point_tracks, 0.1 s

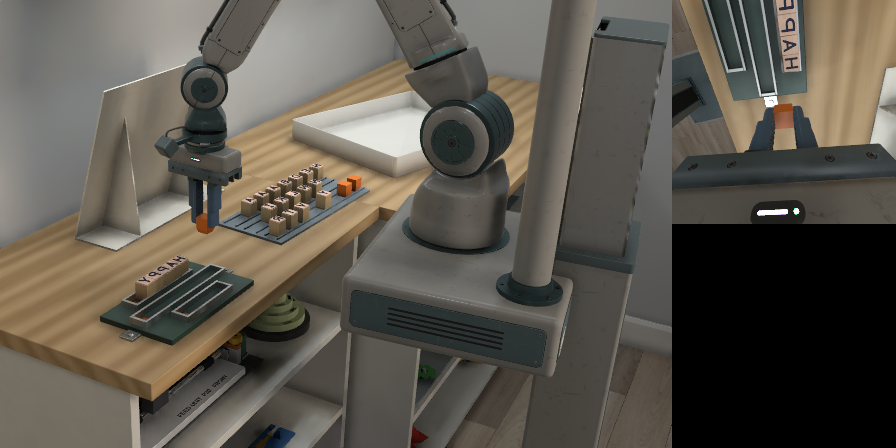R -212 -11 1499, -5 91 41, -87 -24 42, 21. Base. Camera 1505, 5 -91 -40
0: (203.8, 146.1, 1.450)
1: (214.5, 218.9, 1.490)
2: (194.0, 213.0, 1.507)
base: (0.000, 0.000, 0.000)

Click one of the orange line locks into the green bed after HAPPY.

0: (174.7, 157.6, 1.398)
1: (183.6, 232.1, 1.439)
2: (167.7, 227.4, 1.452)
